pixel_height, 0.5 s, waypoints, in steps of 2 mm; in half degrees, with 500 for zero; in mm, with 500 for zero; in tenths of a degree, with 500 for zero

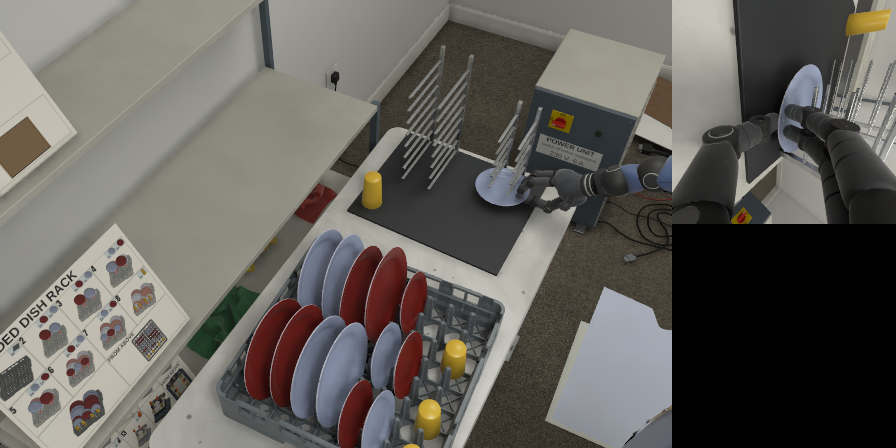R 516 1437 1365, -68 61 41, -52 -80 31, 2, tips 0 -15 176, 15 10 177, -15 10 178. Base. Camera 2219, -1 75 66, 100 1 0

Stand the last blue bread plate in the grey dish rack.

R537195400499500499498t500525487i500479491m500480490 B500500500
